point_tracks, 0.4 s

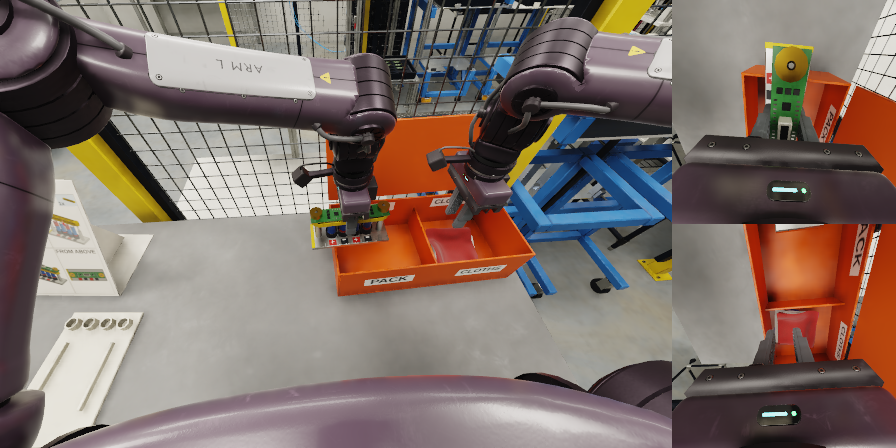R 243 -17 508, 0 60 80, -13 -79 60, 25. L 28 -5 532, 1 60 80, -13 -79 60, 31. Base. Head -6 53. Camera 627, 0 -60 -80
0: (482.4, 169.2, 0.412)
1: (459.3, 223.6, 0.494)
2: (450.2, 206.5, 0.521)
10: (350.8, 178.7, 0.436)
11: (346.4, 211.5, 0.547)
12: (350.2, 230.5, 0.516)
base: (0.000, 0.000, 0.000)
head: (-0.099, 0.919)

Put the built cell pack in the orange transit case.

0: (482.8, 169.4, 0.411)
1: (459.6, 223.9, 0.493)
2: (450.5, 206.7, 0.520)
10: (351.0, 178.2, 0.433)
11: (347.7, 216.8, 0.535)
12: (349.2, 224.3, 0.523)
base: (0.004, -0.009, 0.000)
